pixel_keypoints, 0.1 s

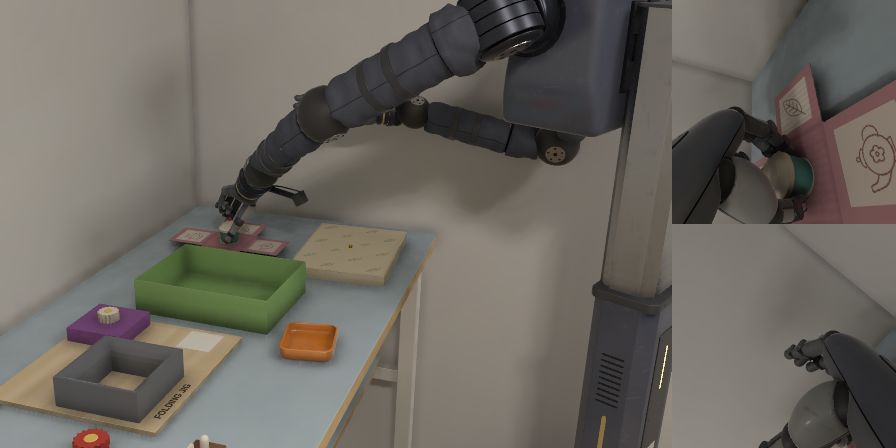R -40 -254 1710, -74 15 -65, -67 -23 71, 96, tips 15 -12 123, 21 106 124, 4 106 125, -13 107 122, -28 104 102. L -235 19 1777, -47 83 31, 8 38 -92, 35, tips 15 -19 124, 24 -69 126, 6 -69 125, -9 -40 64, -22 -39 58. Base. Camera 659, 2 -94 -34

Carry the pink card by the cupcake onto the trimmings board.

R521316500 L417432496393507498394494495t500498500i499501499m500500500r500500500l500500501 B500500500
